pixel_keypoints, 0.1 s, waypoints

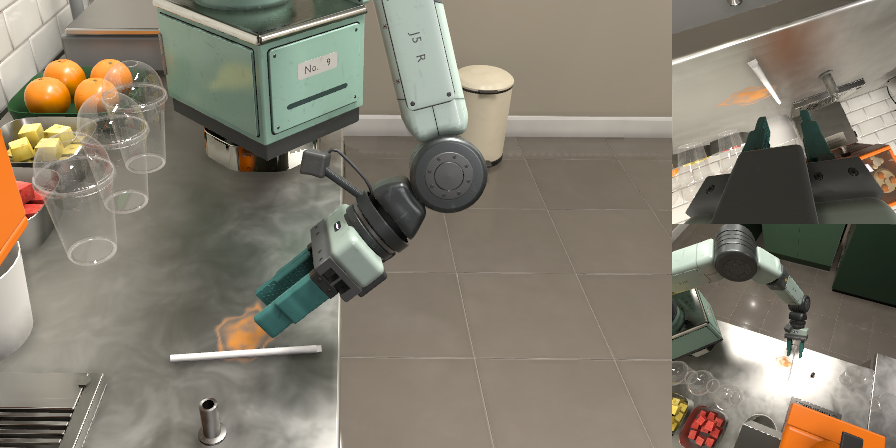R -65 85 706, -77 61 19, 7 38 -92, 43. Camera 534, 0 -83 -56

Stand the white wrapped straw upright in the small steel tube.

R527526498434600502435652505
